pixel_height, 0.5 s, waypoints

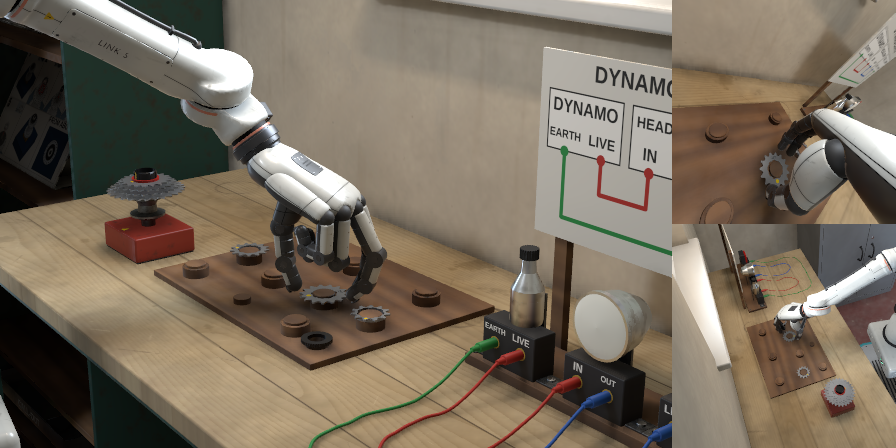R -19 537 1387, 1 100 0, 95 -1 -32, 66, tips 22 24 176, 34 110 178, 9 111 178, -14 57 94, -30 55 84. Camera 581, 0 31 95, 100 1 0

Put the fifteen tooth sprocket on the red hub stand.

R324281043500500500489t500503500i500495500m500495500r500500500l500500500
